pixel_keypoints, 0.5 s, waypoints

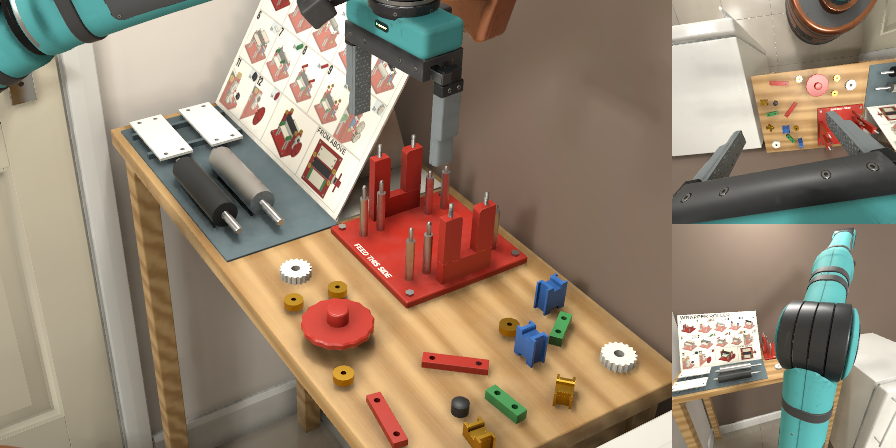R 59 -94 957, 0 82 57, -59 -46 66, 110. Base. Camera 837, 0 -82 -57

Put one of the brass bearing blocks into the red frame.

R569176497610397498522315498 B486381499
